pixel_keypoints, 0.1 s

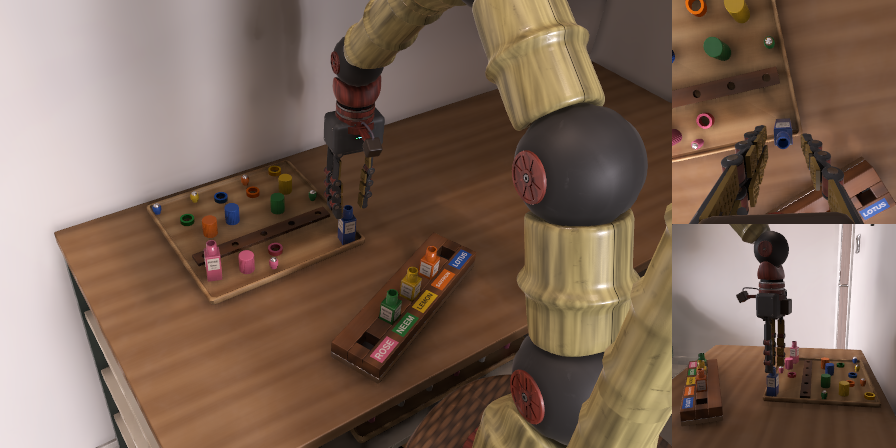R 24 -44 1256, -4 76 64, 92 -22 32, 42. Base. Camera 878, 4 -76 -65

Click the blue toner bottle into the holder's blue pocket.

R515405518495490517527479517 B500500500
